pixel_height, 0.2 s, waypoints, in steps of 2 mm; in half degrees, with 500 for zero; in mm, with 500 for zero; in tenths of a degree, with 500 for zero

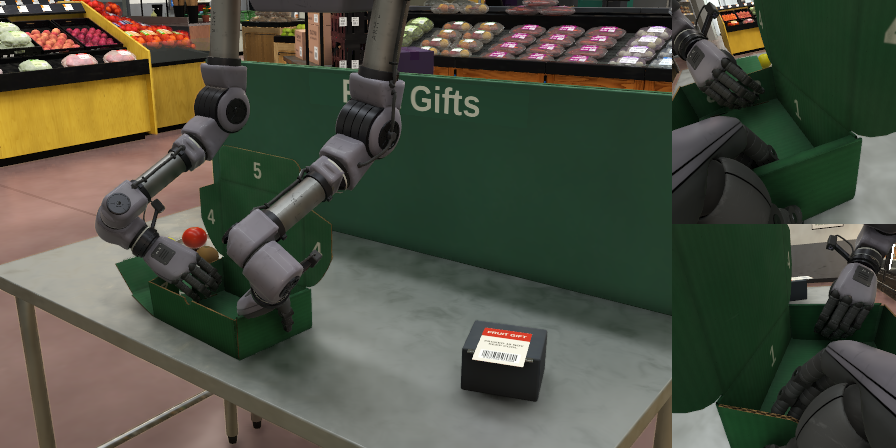R -270 580 1430, 50 76 41, 68 -5 -74, 23, tips 15 27 124, 22 65 125, 5 65 125, -12 66 122, -31 62 109. L -106 592 1240, 31 89 34, 69 3 -72, 5, tips 16 -39 123, 22 -60 124, 5 -59 124, -12 -58 122, -31 -59 109. Base. Camera 1423, -1 31 95, 100 2 0

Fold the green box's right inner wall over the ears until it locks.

R208279422500500500501t500501500i500501500m500501500r500500500l499504500 L285328411505498495495t501488496i500505498m500501499r500502499l499499500 B500500500
